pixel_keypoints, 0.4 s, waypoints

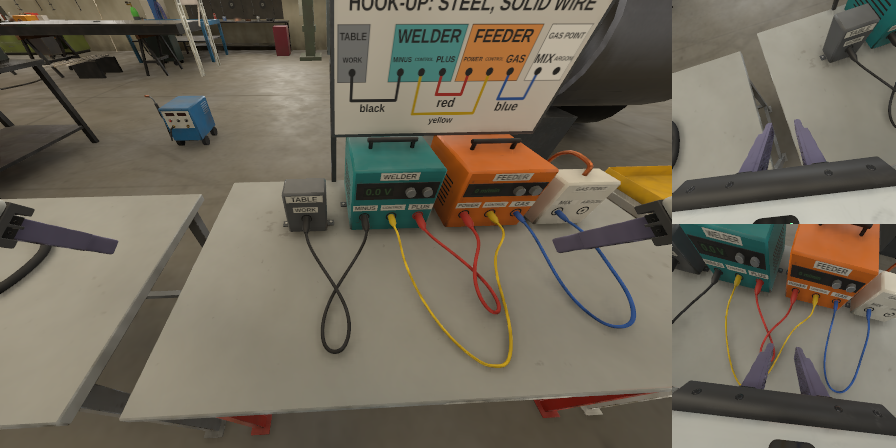R 398 31 368, -7 30 95, 99 -11 10, 39. L -399 33 367, 7 29 95, 99 10 -11, 39. Base. Head 0 45. Camera 512, 0 -71 -70

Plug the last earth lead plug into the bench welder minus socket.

done
